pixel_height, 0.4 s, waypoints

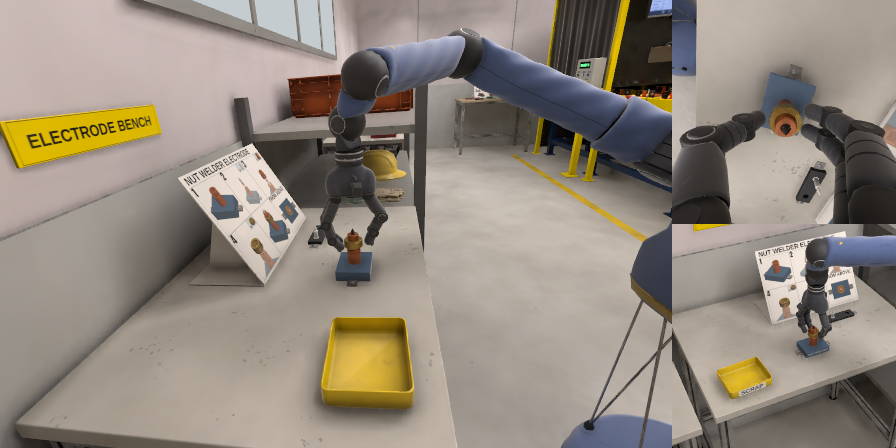R 16 340 727, 0 100 0, -100 0 -7, 48, tips 0 -36 176, 15 35 178, -15 35 178. Base. Camera 425, -3 38 92, 100 8 0

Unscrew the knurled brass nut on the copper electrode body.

R353238084500497500481t500511500i500489500m500488500 B500500500
